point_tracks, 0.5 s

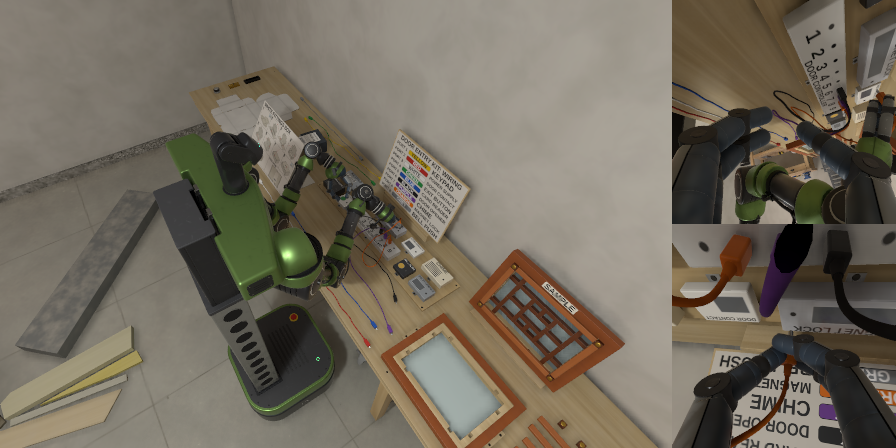R 270 1 1600, 57 37 73, -50 -55 67, 0, tips 0 -6 143, 12 -2 144, -12 15 147. L 27 -122 1617, 26 93 24, 96 -22 -19, 22, tips 0 20 145, 12 -19 146, -12 -19 147. Base. Camera 1360, 0 -62 -79
0: (384.0, 212.4, 1.512)
1: (398.4, 224.4, 1.593)
2: (395.6, 221.9, 1.606)
3: (0.000, -0.006, 0.143)
4: (0.012, -0.002, 0.144)
5: (-0.012, 0.015, 0.147)
10: (334.1, 168.9, 1.588)
11: (345.8, 194.2, 1.613)
12: (336.6, 196.4, 1.621)
13: (0.000, 0.020, 0.145)
14: (0.012, -0.019, 0.146)
15: (-0.012, -0.019, 0.147)
base: (0.000, 0.000, 0.000)

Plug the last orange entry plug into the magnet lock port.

0: (384.3, 213.2, 1.519)
1: (398.3, 225.7, 1.600)
2: (395.4, 223.2, 1.613)
3: (0.000, 0.002, 0.139)
4: (0.012, -0.005, 0.142)
5: (-0.012, 0.002, 0.142)
10: (334.1, 168.9, 1.588)
11: (345.8, 194.2, 1.613)
12: (336.7, 196.4, 1.621)
13: (0.000, 0.019, 0.146)
14: (0.012, -0.018, 0.147)
